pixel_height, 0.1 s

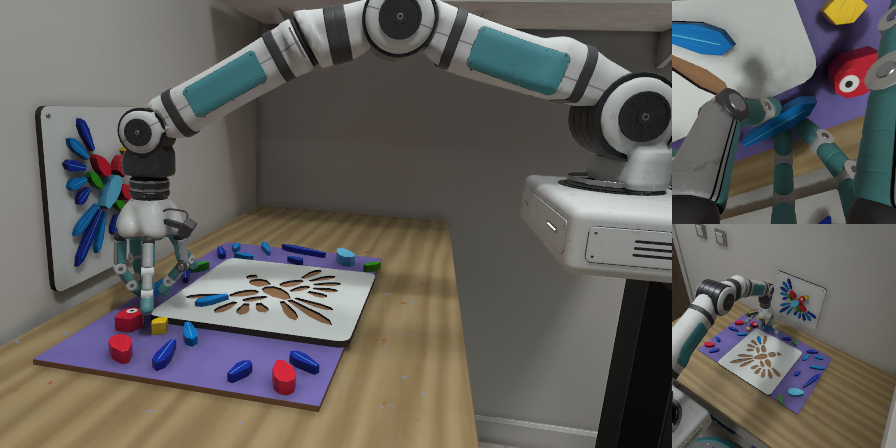R -288 302 782, -1 100 0, -100 -1 4, 18, tips 0 -18 146, 106 -35 135, 10 13 147, -10 13 147, -106 -35 135. Base. Camera 350, 1 23 97, 100 -5 0

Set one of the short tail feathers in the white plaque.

R178283054500491499498t500501500i504499496m500499500r500499500l496499496 B500500500
